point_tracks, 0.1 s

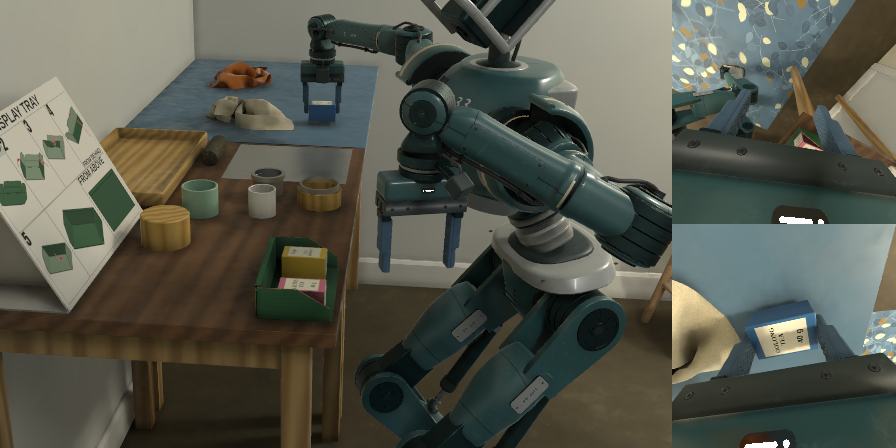R -37 -301 2412, -2 92 39, 100 0 5, 69. L 108 47 1243, -3 93 38, -97 6 -23, 79. Base. Camera 668, 3 -93 -37
0: (321.5, 61.3, 2.365)
1: (303.7, 106.9, 2.410)
2: (338.1, 107.1, 2.414)
10: (422.0, 173.3, 1.197)
11: (380.3, 260.9, 1.231)
12: (451.0, 255.9, 1.254)
base: (0.000, 0.000, 0.000)

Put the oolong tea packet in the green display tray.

0: (321.7, 47.5, 2.352)
1: (305.7, 93.7, 2.397)
2: (336.6, 93.9, 2.401)
10: (422.3, 173.5, 1.197)
11: (380.4, 260.9, 1.231)
12: (451.1, 256.1, 1.254)
